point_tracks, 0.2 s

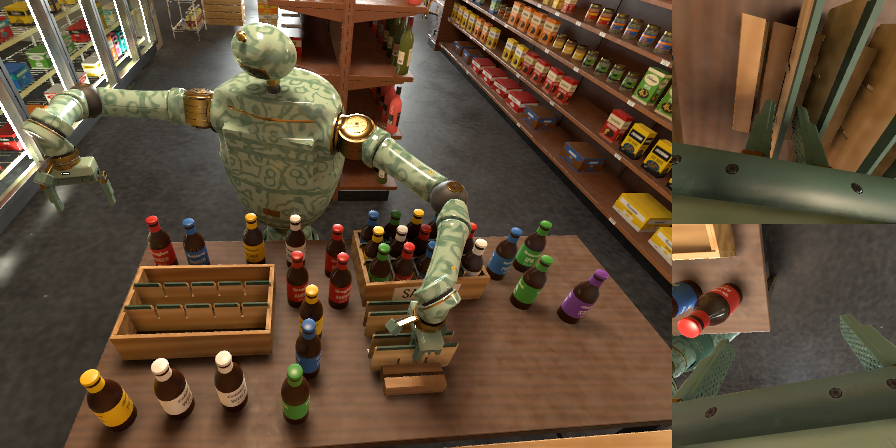R -647 -55 949, -5 75 66, -96 14 -23, 110. L 192 301 879, -6 74 67, -9 -67 74, 20. Base. Camera 898, 6 -75 -66
0: (64.7, 162.0, 0.869)
1: (112.6, 198.7, 0.964)
2: (56.3, 204.9, 0.934)
10: (426.2, 320.0, 0.800)
11: (412.9, 340.9, 0.894)
12: (417.0, 356.2, 0.865)
base: (0.000, 0.000, 0.000)

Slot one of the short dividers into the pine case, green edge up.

0: (64.6, 162.0, 0.869)
1: (112.5, 198.7, 0.964)
2: (56.3, 204.9, 0.934)
10: (423.3, 328.0, 0.821)
11: (410.6, 347.6, 0.915)
12: (414.6, 362.7, 0.886)
